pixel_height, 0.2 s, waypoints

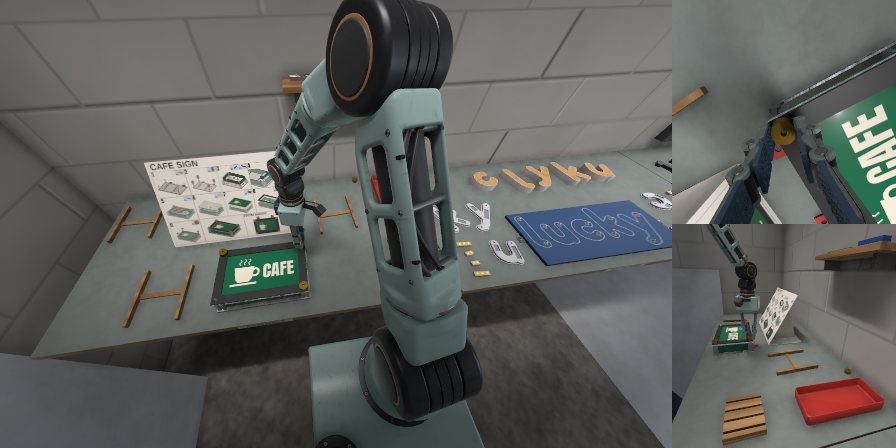R -120 602 433, -1 100 -1, -8 -1 -100, 24. Base. Head -8 50. Camera 690, 0 77 64, 100 0 0

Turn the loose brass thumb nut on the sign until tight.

R299239087500552499510 B500500500
